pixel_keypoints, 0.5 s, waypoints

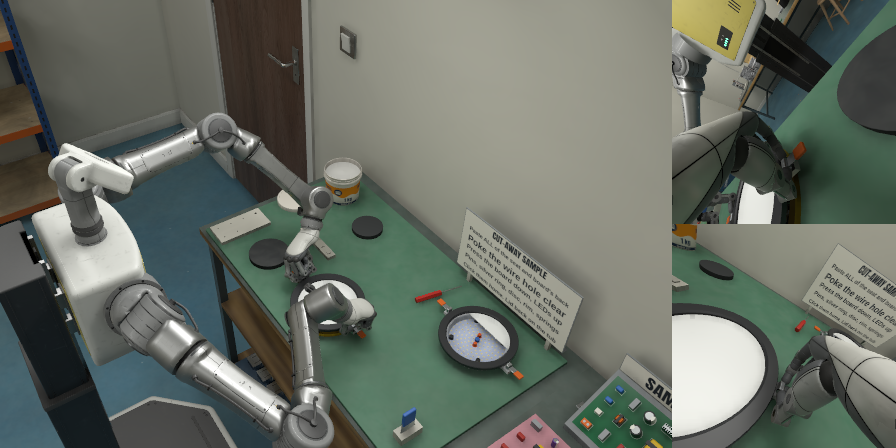R 50 280 1740, -5 69 72, 85 -35 39, 4, tips 18 38 121, 19 67 123, 7 48 68, -11 46 60. L -91 158 1871, 24 90 37, 70 -42 57, 3, tips 18 -38 122, 19 -67 124, 7 -48 68, -11 -47 60. Base. Camera 1402, 0 -75 -66

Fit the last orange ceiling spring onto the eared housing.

R521614500512659499523649502t498490499i498509500m500499507r500498506 L457525500473575502463585498t499510500i498492499m500501507r500503507 B500500500
